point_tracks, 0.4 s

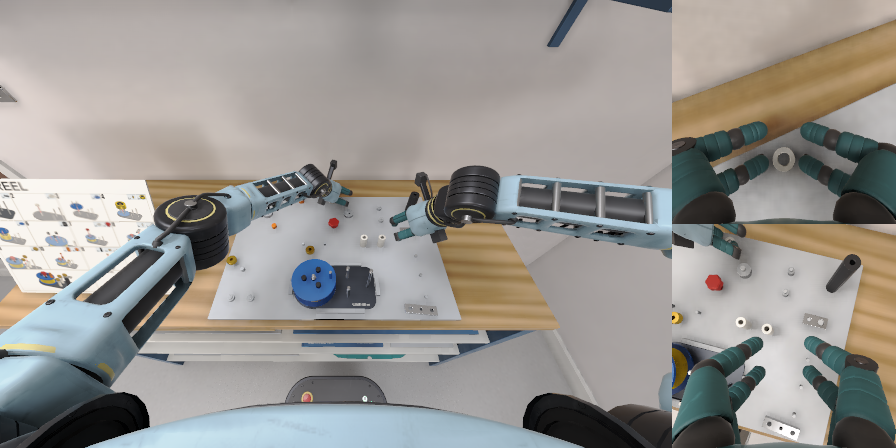R 178 10 550, -12 24 96, 97 -20 16, 42, tips 19 -29 131, 19 29 131, -19 29 131, -19 -29 131. L -3 -102 793, 26 4 96, 91 33 -26, 28, tips 19 22 109, 19 -22 109, -19 -22 109, -19 22 109. Base. Head 0 52. Camera 581, 0 -62 -78
0: (434.1, 213.2, 0.434)
1: (396.0, 229.5, 0.545)
2: (419.0, 224.5, 0.555)
3: (0.019, -0.029, 0.131)
4: (0.019, 0.029, 0.131)
5: (-0.019, 0.029, 0.131)
6: (-0.019, -0.029, 0.131)
10: (323.6, 187.7, 0.677)
11: (340.3, 196.2, 0.786)
12: (328.1, 192.2, 0.799)
13: (0.019, 0.022, 0.109)
14: (0.019, -0.022, 0.109)
15: (-0.019, -0.022, 0.109)
16: (-0.019, 0.022, 0.109)
base: (0.000, 0.000, 0.000)
head: (0.001, 0.899)

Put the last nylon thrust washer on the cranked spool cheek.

0: (434.0, 213.3, 0.434)
1: (396.0, 229.6, 0.545)
2: (419.0, 224.5, 0.555)
3: (0.019, -0.030, 0.131)
10: (323.6, 188.4, 0.679)
11: (338.9, 196.3, 0.790)
12: (329.2, 193.1, 0.800)
13: (0.019, 0.017, 0.109)
14: (0.019, -0.018, 0.109)
15: (-0.019, -0.017, 0.109)
16: (-0.019, 0.017, 0.109)
